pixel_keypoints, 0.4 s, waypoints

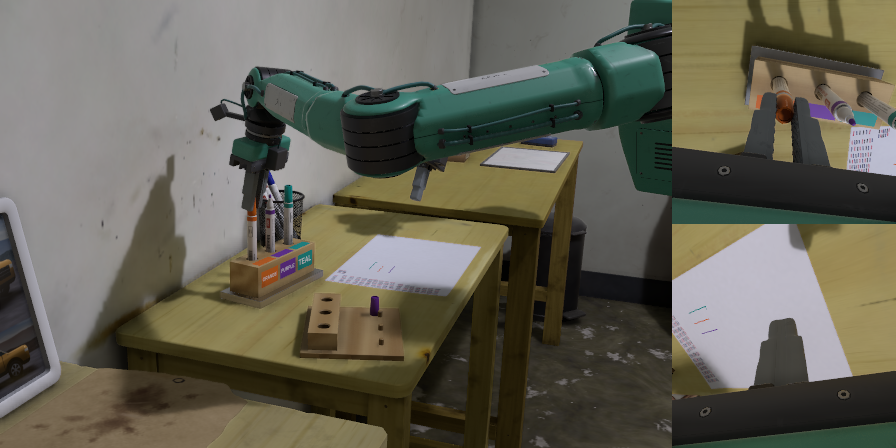R 181 -65 1853, -27 96 -8, 52 22 82, 0. L -149 -39 1471, -20 90 38, 52 -23 82, 14. Camera 550, 2 -96 -28

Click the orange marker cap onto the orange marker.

R592380500576453499581458502 L427391505419483501413487508
